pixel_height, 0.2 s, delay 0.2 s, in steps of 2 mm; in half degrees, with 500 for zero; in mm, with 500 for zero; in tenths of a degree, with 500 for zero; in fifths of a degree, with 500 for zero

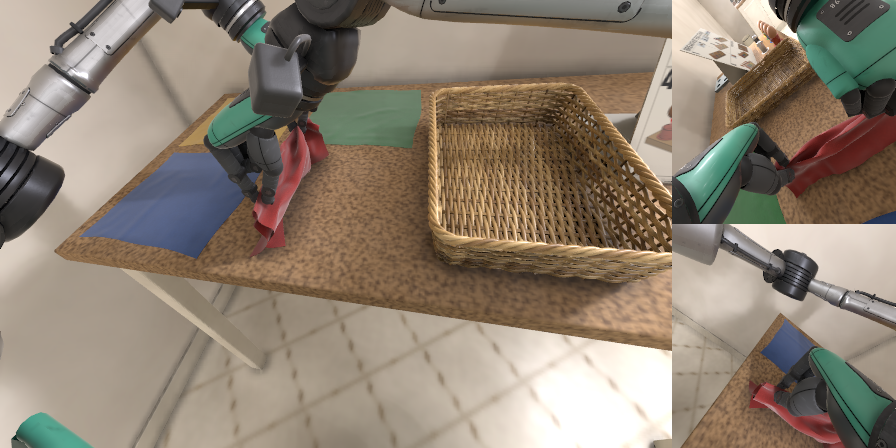R -122 208 251, -11 99 2, -97 -11 21, 0, tips 15 40 125, 16 54 126, 7 45 63, -10 43 56, -22 42 51. L -89 205 410, -11 99 2, -97 -11 21, 0, tips 15 -38 125, 16 -52 126, 7 -45 63, -10 -43 55, -22 -42 51. Base. Head 22 28. Camera 1097, -10 73 67, 99 14 0

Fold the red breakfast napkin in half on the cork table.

R290210431502500511500t501514495i503484494m500500500r500500500l500500500 L320138433503500511501t501486495i502515495m500500500r500500500l501501501 B500500500 E500500
